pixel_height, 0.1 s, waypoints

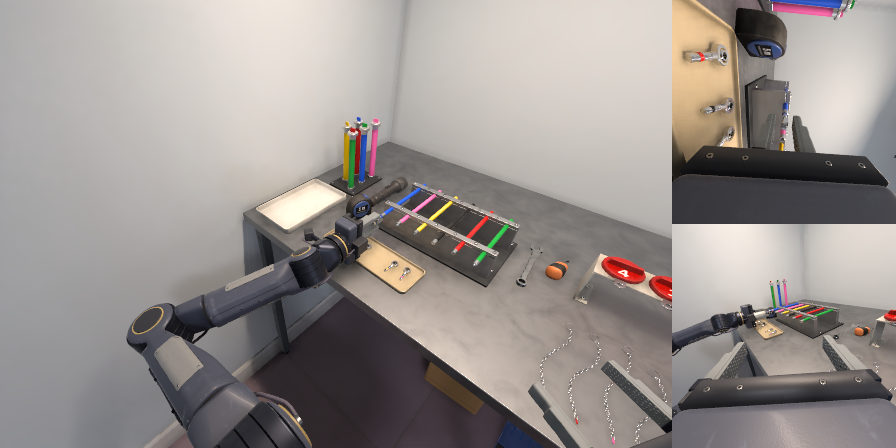R 312 403 179, -25 7 96, 97 3 25, 110. L 95 473 607, 69 2 72, 2 -100 2, 24. Camera 547, 0 62 78, 100 0 0

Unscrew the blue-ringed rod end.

R578382145500500500500 L372221075538501539500
